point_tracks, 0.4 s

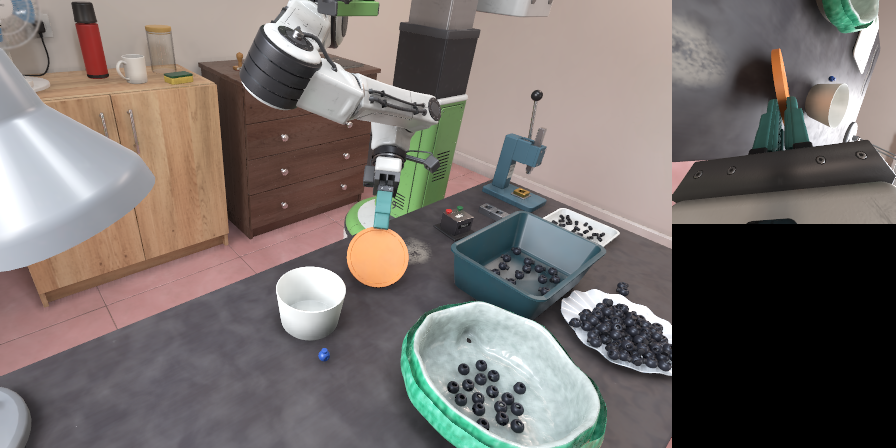R 88 0 813, -14 96 -25, -5 -26 -96, 9. Camera 509, 7 -85 -52
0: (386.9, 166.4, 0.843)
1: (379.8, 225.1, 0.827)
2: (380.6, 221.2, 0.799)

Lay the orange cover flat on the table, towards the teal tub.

0: (386.9, 166.7, 0.843)
1: (379.6, 226.6, 0.836)
2: (380.9, 220.3, 0.790)
